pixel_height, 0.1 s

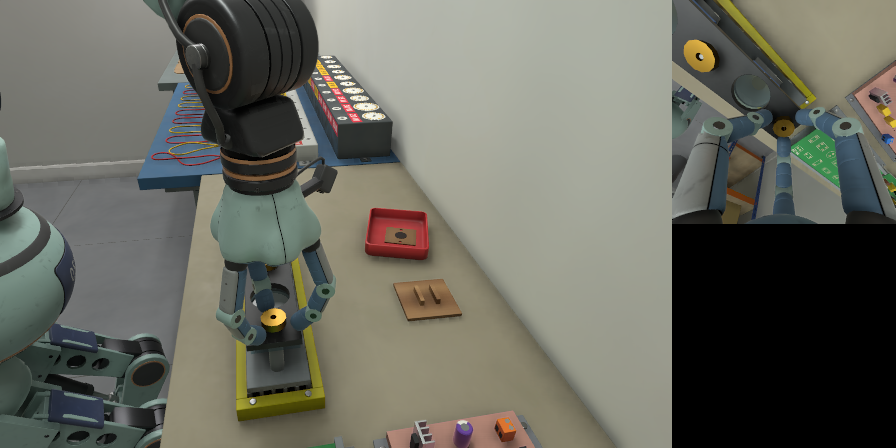R -58 311 332, 1 100 0, 45 -1 -90, 32, tips 0 -24 146, 21 12 146, -21 12 146. Base. Camera 414, 1 52 85, 100 -1 0

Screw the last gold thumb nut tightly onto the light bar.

R273314103499441500499t500500500i500499500m500500500 B500500500
